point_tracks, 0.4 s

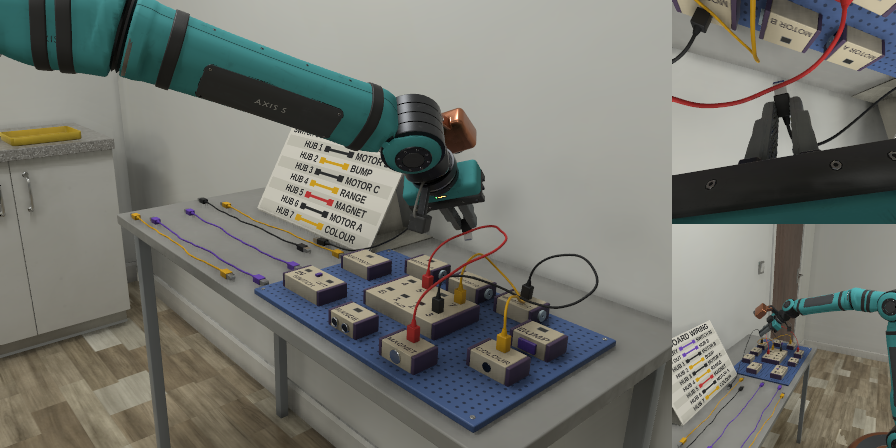R 205 -6 958, 47 50 72, -87 15 46, 14. Camera 1199, 0 -95 -31
0: (437.1, 177.0, 0.871)
1: (473.4, 217.5, 0.950)
2: (452.9, 220.7, 0.965)

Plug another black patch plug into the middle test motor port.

0: (434.0, 197.4, 0.889)
1: (472.5, 234.5, 0.964)
2: (461.6, 233.1, 0.978)
